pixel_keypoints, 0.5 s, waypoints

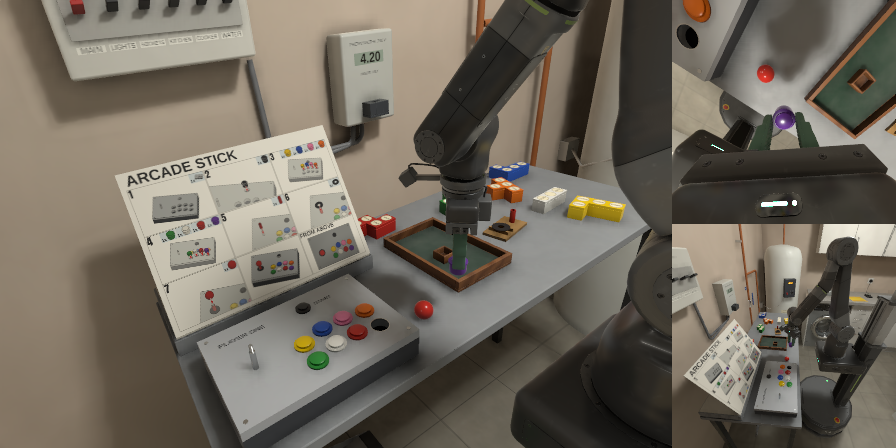R 214 55 694, 10 88 46, 25 -47 84, 32. Base. Camera 1305, -9 -88 -46

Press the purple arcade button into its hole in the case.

R551495395553601421555589385 B500500500
